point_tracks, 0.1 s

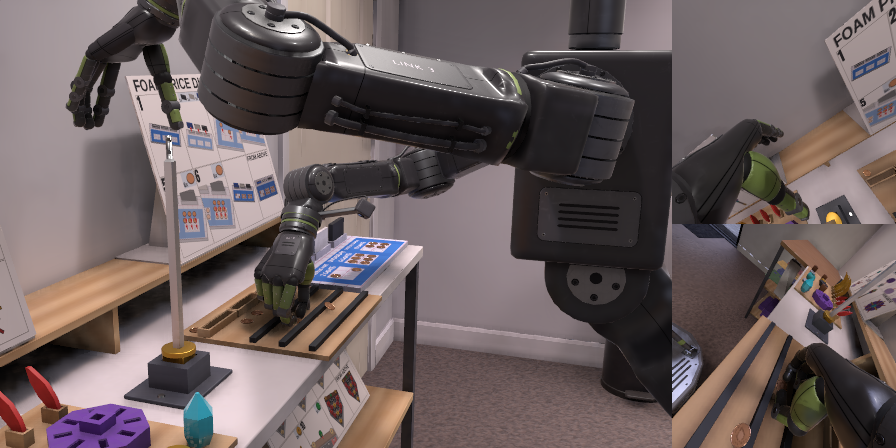R -64 153 1082, 0 97 22, -34 21 -92, 5, tips 18 31 107, 18 60 108, 6 44 68, -9 40 60, -21 40 55. L -253 -131 883, 0 97 22, 95 7 -30, 96, tips 15 12 123, 21 -106 124, 4 -106 125, -13 -107 122, -28 -104 102. Base. Camera 395, 1 -97 -22
0: (291.9, 246.9, 1.055)
1: (296.5, 319.8, 1.093)
2: (290.0, 325.5, 1.070)
3: (0.018, 0.031, 0.107)
4: (0.018, 0.060, 0.108)
5: (0.006, 0.044, 0.068)
6: (-0.009, 0.040, 0.060)
7: (-0.021, 0.040, 0.055)
10: (127.0, 18.7, 0.856)
11: (173.9, 119.6, 0.865)
12: (93.8, 117.1, 0.900)
13: (0.015, 0.012, 0.123)
14: (0.021, -0.106, 0.124)
15: (0.004, -0.106, 0.125)
16: (-0.013, -0.107, 0.122)
17: (-0.028, -0.104, 0.102)
base: (0.000, 0.000, 0.000)

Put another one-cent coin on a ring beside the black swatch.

0: (291.8, 243.4, 1.053)
1: (295.8, 317.1, 1.089)
2: (290.6, 321.5, 1.071)
3: (0.018, 0.035, 0.104)
4: (0.019, 0.054, 0.106)
5: (0.006, 0.044, 0.065)
6: (-0.009, 0.041, 0.058)
7: (-0.021, 0.040, 0.054)
10: (126.8, 18.7, 0.856)
11: (173.8, 119.6, 0.865)
12: (93.7, 117.2, 0.900)
